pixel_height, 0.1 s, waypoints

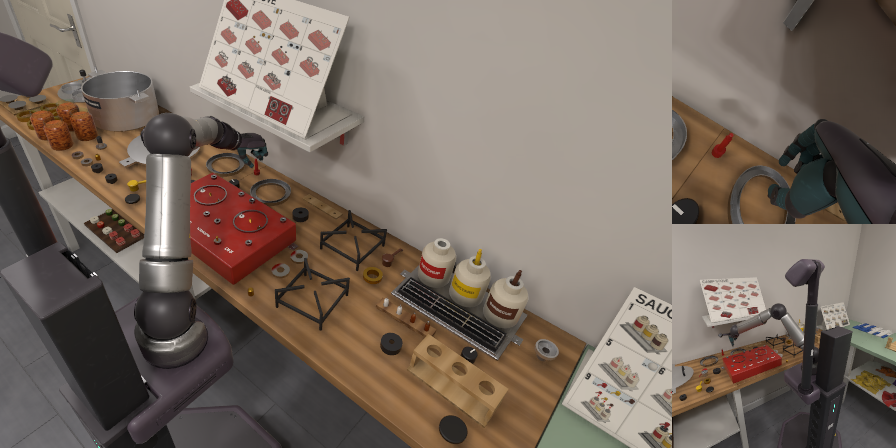R -219 823 1260, 17 97 17, 67 -24 70, 14, tips 15 27 125, 15 67 126, 7 44 74, -10 40 66, -22 39 59. Base. Camera 942, 3 65 76, 100 -5 0

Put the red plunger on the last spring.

R255154100503498498499t500500500i500499500m500500500r500500500l501500500 B500500500
